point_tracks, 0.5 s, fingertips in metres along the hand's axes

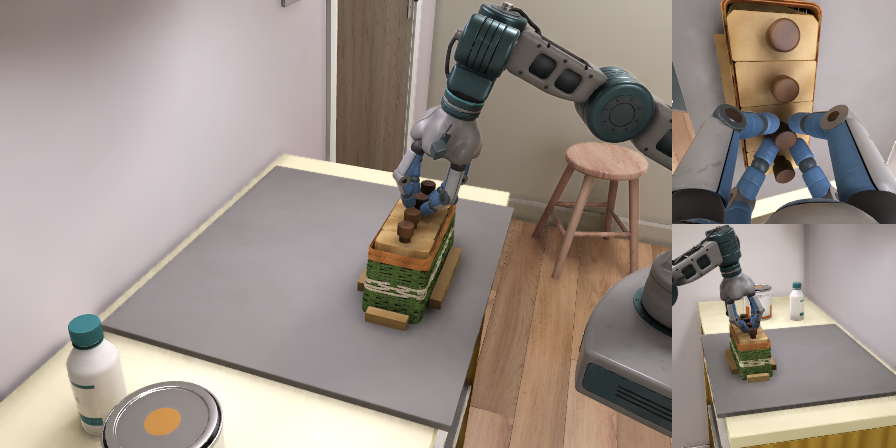R 138 -42 1009, -27 78 57, -39 -62 68, 22, tips 0 -20 157, 20 0 157, 0 21 158, -21 0 157. Camera 617, 1 -86 -50
0: (448.0, 133.0, 0.941)
1: (427.0, 205.1, 0.994)
2: (414.4, 189.5, 1.023)
3 thumb: (0.000, -0.020, 0.157)
4 index: (0.020, 0.000, 0.157)
5 middle: (0.000, 0.021, 0.158)
6 ring: (-0.021, 0.000, 0.157)

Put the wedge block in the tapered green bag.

0: (450.3, 124.4, 0.933)
1: (432.9, 202.2, 0.979)
2: (412.7, 177.5, 1.024)
3 thumb: (0.000, -0.033, 0.157)
4 index: (0.033, 0.000, 0.158)
5 middle: (0.000, 0.033, 0.158)
6 ring: (-0.033, 0.000, 0.157)
